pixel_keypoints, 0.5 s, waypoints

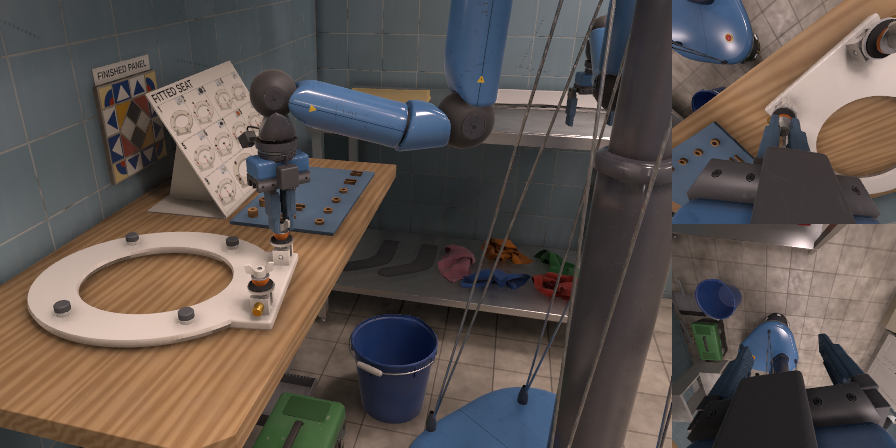R 663 -270 1496, 2 91 42, 100 -1 -1, 94. L -95 -2 994, 2 91 42, -86 22 -45, 16. Base. Camera 509, -2 -91 -42

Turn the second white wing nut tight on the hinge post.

R759275500 L441398500441495514450498488 B500500500
